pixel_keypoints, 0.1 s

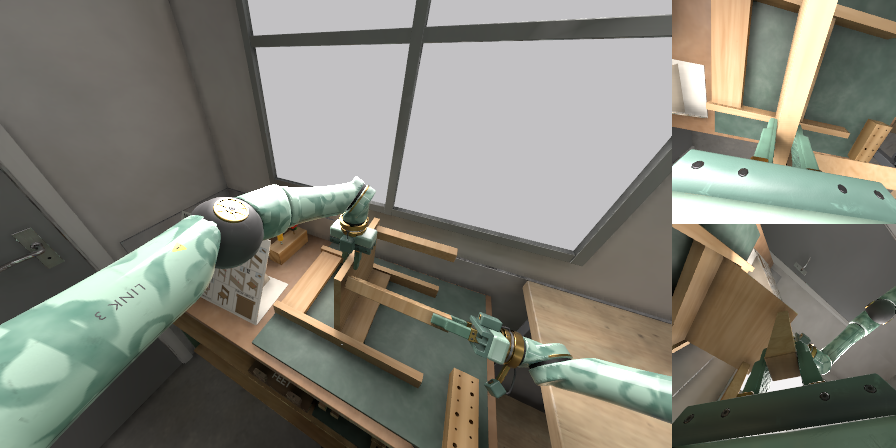R 229 211 508, -88 -29 37, -35 -10 -93, 32. L 43 108 625, -1 81 59, 89 28 -37, 20. Base. Head 3 36. Camera 733, 0 -80 -59

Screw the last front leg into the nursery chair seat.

R659676500597642487601636515 L516505500518558505511555494 B500500500
